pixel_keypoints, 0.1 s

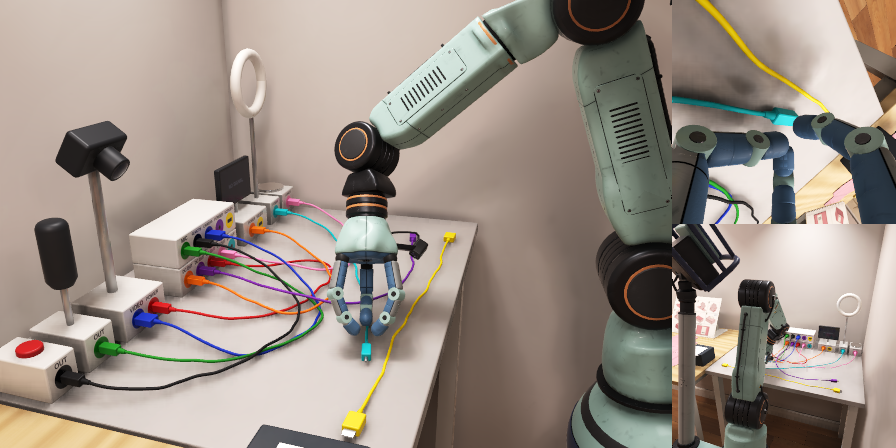R 41 139 807, -2 98 -22, -6 -22 -97, 10, tips 0 -5 132, 15 8 146, -15 8 146. Base. Camera 446, -2 -94 -35

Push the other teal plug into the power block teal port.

R530544503530673500529672506t500500500i500500500m500500499 B500500500
